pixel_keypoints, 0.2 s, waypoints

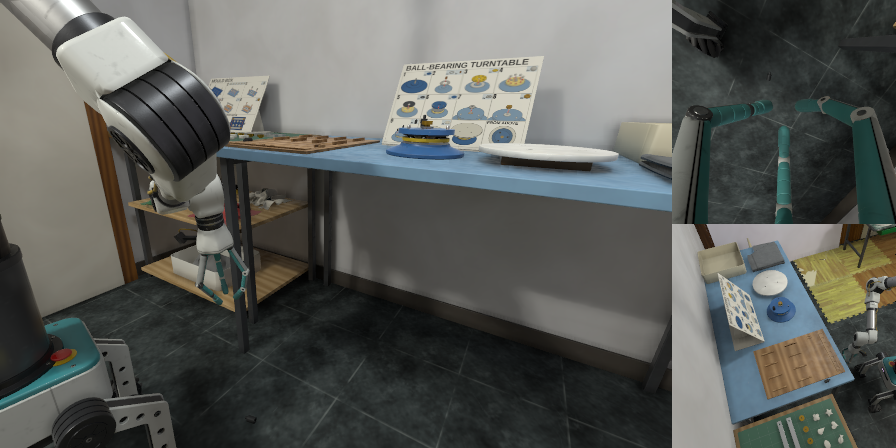R -282 185 823, 3 90 44, 55 -39 74, 32, tips 0 -22 199, 19 11 200, -19 11 199. Base. Camera 879, 2 -94 -33

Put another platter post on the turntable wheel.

R386571522389633528406625500i500500500m500500500 B500500500
